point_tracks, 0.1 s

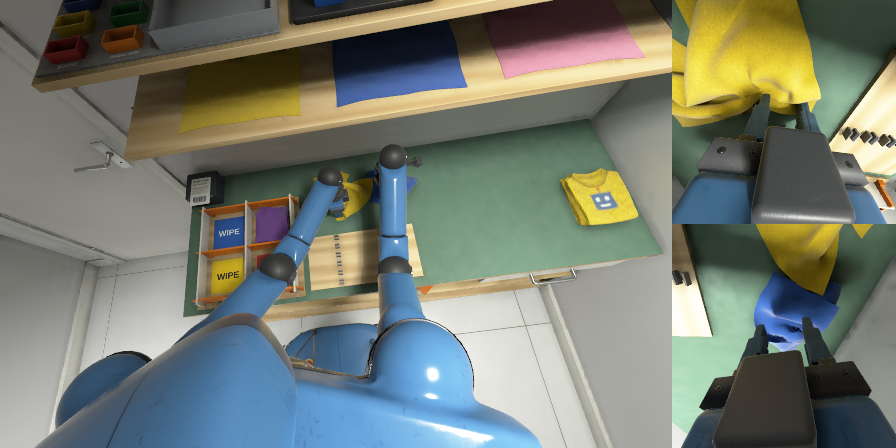R 176 -136 1070, 9 21 97, -45 -86 23, 50. L 8 -55 1142, 11 37 92, 16 91 -38, 39. Base. Camera 1044, -11 -38 -92
0: (388.6, 171.0, 0.953)
1: (390.8, 192.4, 1.062)
2: (380.9, 175.7, 1.078)
10: (333.2, 193.3, 1.031)
11: (338.3, 215.2, 1.131)
12: (335.8, 201.0, 1.153)
base: (0.000, 0.000, 0.000)

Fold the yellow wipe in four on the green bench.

0: (388.6, 170.9, 0.954)
1: (390.8, 192.4, 1.063)
2: (380.9, 175.6, 1.079)
10: (333.6, 194.0, 1.035)
11: (338.4, 215.9, 1.134)
12: (336.0, 202.3, 1.156)
